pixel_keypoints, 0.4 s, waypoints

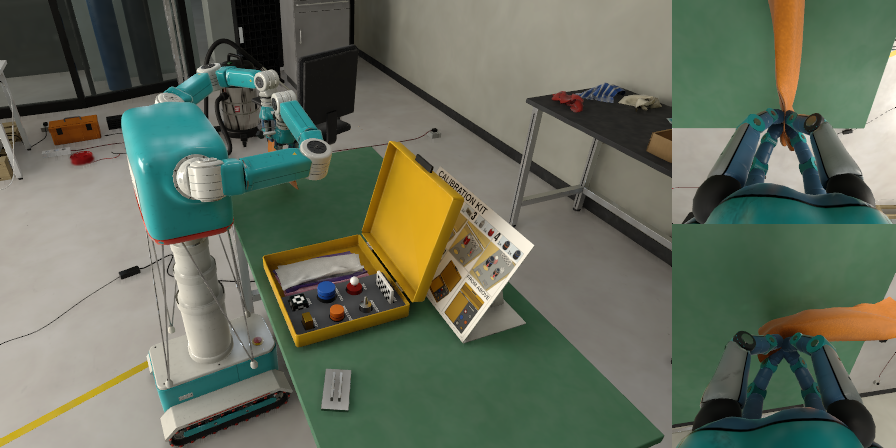R -175 -235 1774, -4 75 66, 42 -59 69, 4, tips 0 -11 121, 5 0 119, 0 6 119, -7 0 120. L -237 -325 1908, 6 89 45, -41 43 -80, 3, tips 0 7 124, 8 0 125, 0 -9 124, -8 0 124. Base. Camera 952, -1 -83 -56

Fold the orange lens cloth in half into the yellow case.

R440357490440403492442401488t500511493i486500490m500485490r516500490 L426326491428373493430372488t500480487i472500480m500528481r527500481
